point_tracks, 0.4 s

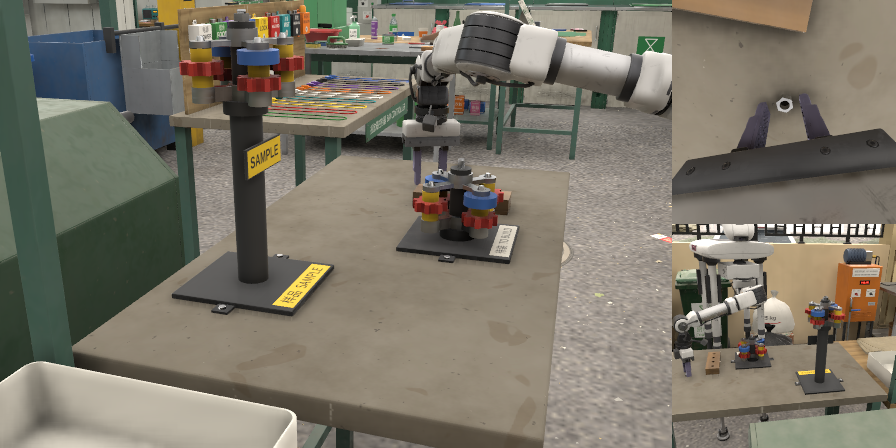R 195 -95 1477, 1 95 32, -100 3 -6, 39. Base. Camera 1265, 0 -94 -33
0: (430.2, 120.5, 1.438)
1: (442.2, 177.0, 1.479)
2: (414.4, 177.8, 1.476)
base: (0.000, 0.000, 0.000)

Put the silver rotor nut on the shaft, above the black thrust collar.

0: (430.1, 123.4, 1.440)
1: (435.2, 180.0, 1.480)
2: (421.2, 180.4, 1.479)
